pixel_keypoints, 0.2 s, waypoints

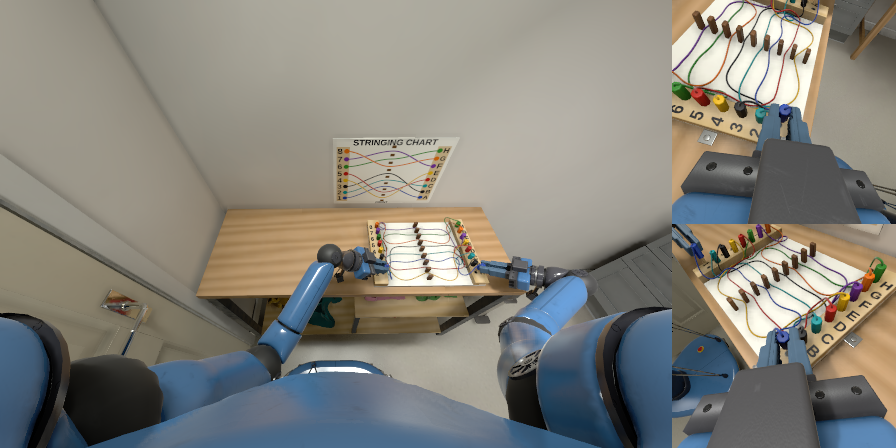R 519 150 783, -73 -8 68, 54 -67 51, 14. L 163 150 778, 81 24 53, 16 78 -61, 14. Base. Camera 1597, 0 -60 -80

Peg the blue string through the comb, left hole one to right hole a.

R690572494645566507646560497 L519556505546567511544559500 B500500500
